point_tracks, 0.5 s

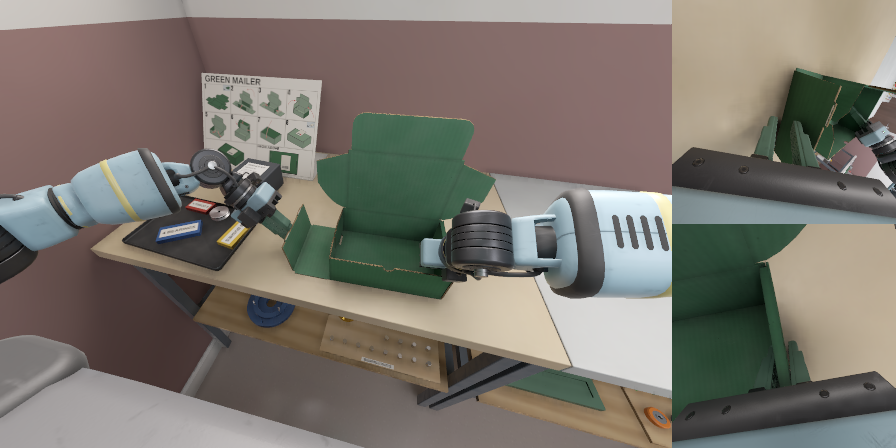R 228 87 496, 17 30 94, 98 6 -20, 14. L -113 21 536, 65 62 44, 73 -37 -57, 20. Base. Head 12 45. Camera 436, 0 -71 -71
0: (456.8, 252.7, 0.383)
1: (430.0, 261.5, 0.499)
2: (446.5, 263.0, 0.492)
10: (246.3, 198.4, 0.484)
11: (293.0, 228.6, 0.525)
12: (282.8, 234.5, 0.548)
base: (0.000, 0.000, 0.000)
head: (0.208, 0.785)

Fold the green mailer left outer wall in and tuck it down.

0: (452.3, 257.0, 0.391)
1: (429.0, 263.3, 0.508)
2: (444.5, 264.8, 0.500)
10: (247.6, 198.8, 0.485)
11: (299.0, 226.1, 0.516)
12: (279.7, 237.1, 0.559)
